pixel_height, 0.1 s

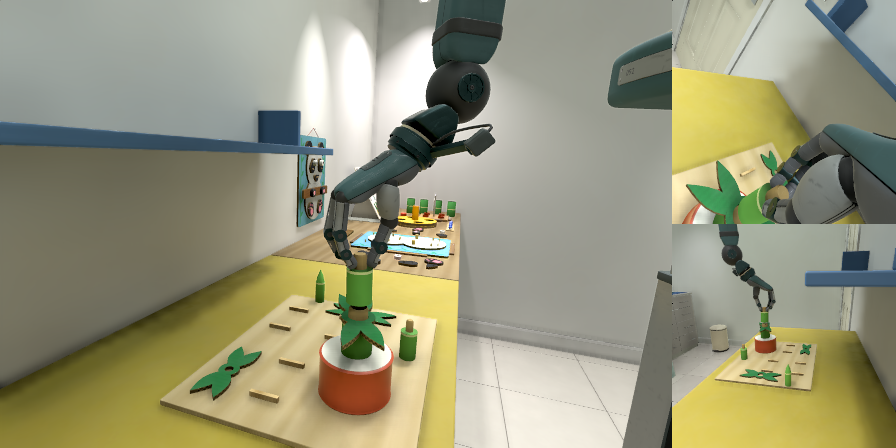R 38 126 442, 0 100 0, -99 0 -12, 10, tips 15 35 124, 21 61 125, 4 59 126. Camera 324, 1 19 98, 100 -4 0

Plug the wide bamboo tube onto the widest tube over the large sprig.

R362256198500500501490t500512496i500493498m500495498
